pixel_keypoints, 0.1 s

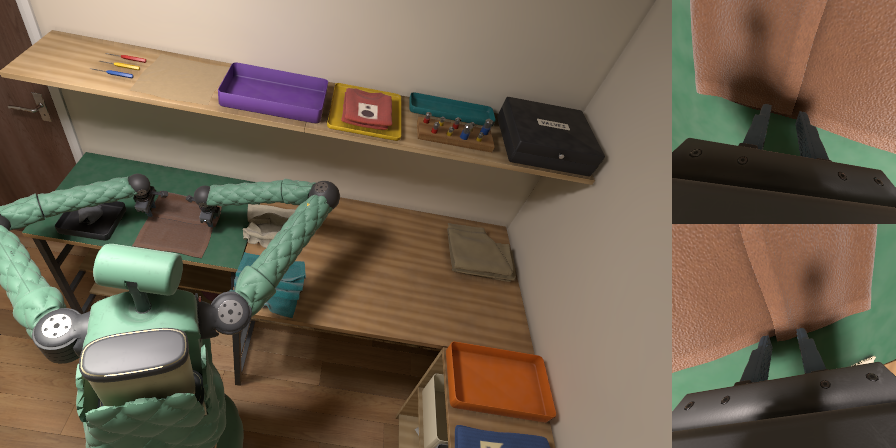R -553 -15 1962, -12 46 88, 14 -87 48, 34. L -817 -61 1952, -12 46 88, -13 87 -48, 34. Base. Camera 1547, 15 -67 -73

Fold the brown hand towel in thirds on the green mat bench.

R372471496374499495377484495 L309454496313484494317468495 B500500500
